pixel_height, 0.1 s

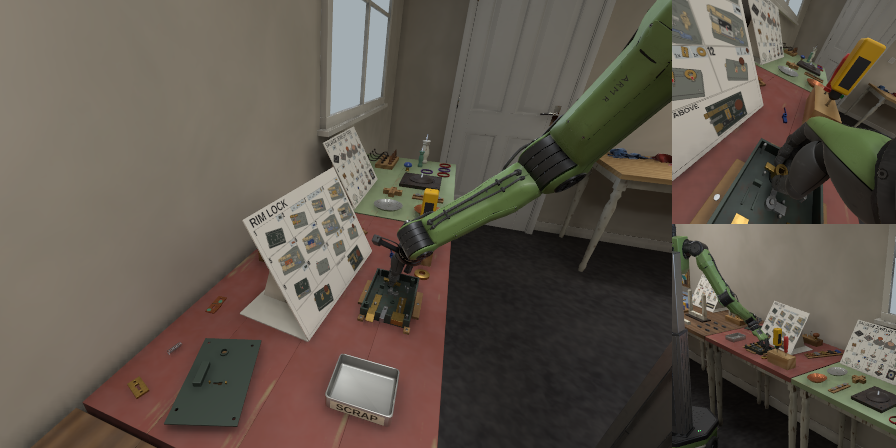R 176 521 702, -16 98 6, 35 0 94, 12, tips 16 32 124, 24 60 125, 7 59 125, -10 42 56. Base. Camera 550, 2 45 89, 100 -3 0

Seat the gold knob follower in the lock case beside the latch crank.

R393278027500500500488t502514496i499493498m499494497r500501500 B500500500
